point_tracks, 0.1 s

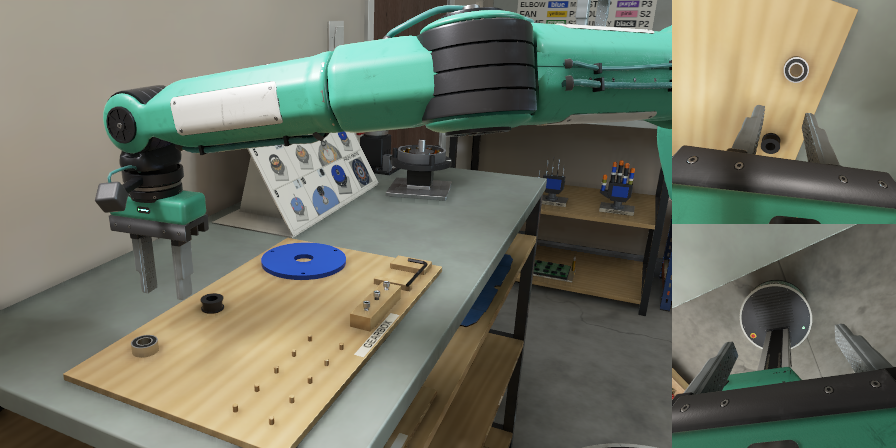R 498 -383 1157, 0 95 33, 62 -25 74, 110. L -214 77 746, 1 94 33, -93 -12 36, 43. Base. Camera 403, 0 -94 -33
0: (599.1, -40.2, 1.118)
1: (579.3, 27.0, 1.109)
2: (599.6, 26.6, 1.205)
10: (154.6, 192.3, 0.706)
11: (145.0, 280.0, 0.757)
12: (186.2, 287.7, 0.735)
base: (0.000, 0.000, 0.000)

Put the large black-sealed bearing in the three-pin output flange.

0: (599.2, -40.2, 1.118)
1: (579.4, 27.0, 1.109)
2: (599.8, 26.6, 1.205)
10: (137.2, 206.6, 0.685)
11: (128.0, 295.7, 0.737)
12: (170.0, 304.1, 0.714)
